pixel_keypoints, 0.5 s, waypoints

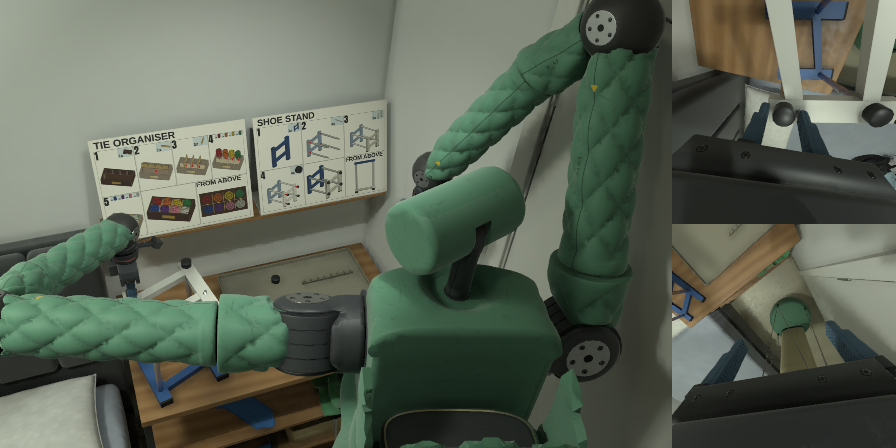R 192 49 1526, -7 77 64, 100 3 7, 110. L -541 176 1733, -7 77 63, 36 61 -70, 40. Base. Camera 1579, 7 -77 -64

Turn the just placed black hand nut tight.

R589470500554529500608531500 L290548500307600511285595489 B499500500
